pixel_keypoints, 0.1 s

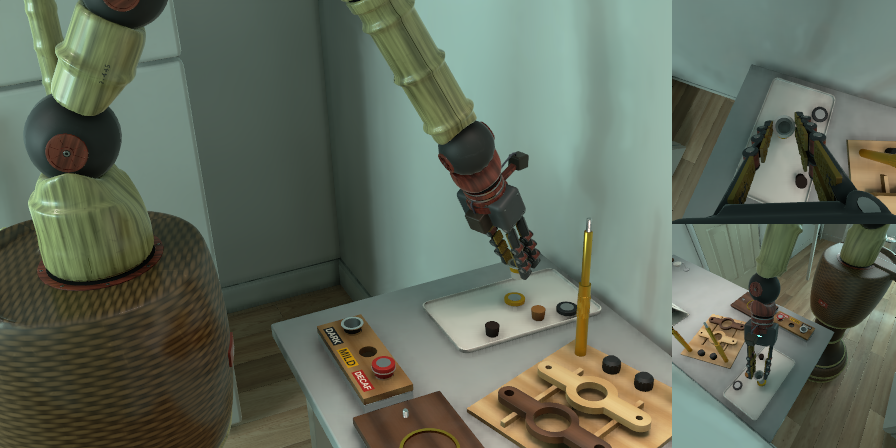R 305 58 1425, 41 62 67, 67 30 -68, 35. Camera 1584, -8 -89 -46

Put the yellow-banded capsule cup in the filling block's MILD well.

R631489482642549481665564482
